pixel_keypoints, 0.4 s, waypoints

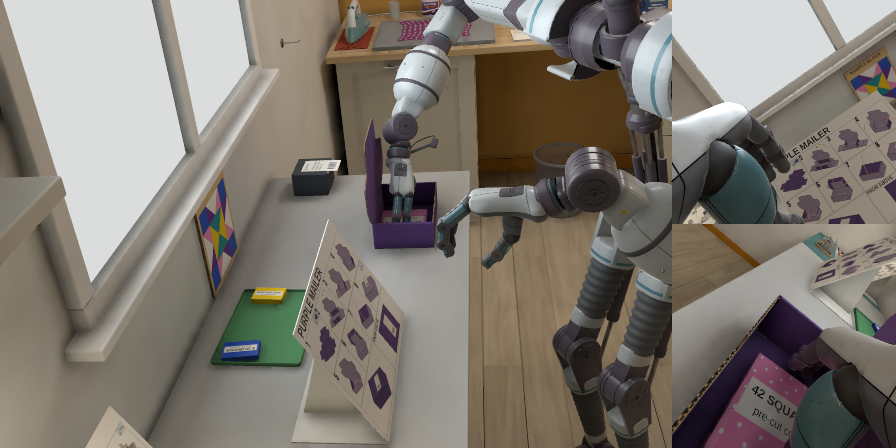R 190 -14 2255, 3 87 48, -14 48 -87, 119, tips 21 -25 146, 30 140 149, 6 140 149. L 238 48 1421, -31 78 54, 92 38 -3, 50, tips 21 -23 153, 30 -93 154, 6 -93 154. Base. Camera 1941, -11 -87 -48

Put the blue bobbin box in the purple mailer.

R567431498568471499565506499t500502501i500505497m500500500 L660458500652551500613526500t500500501i500500500 B500500500
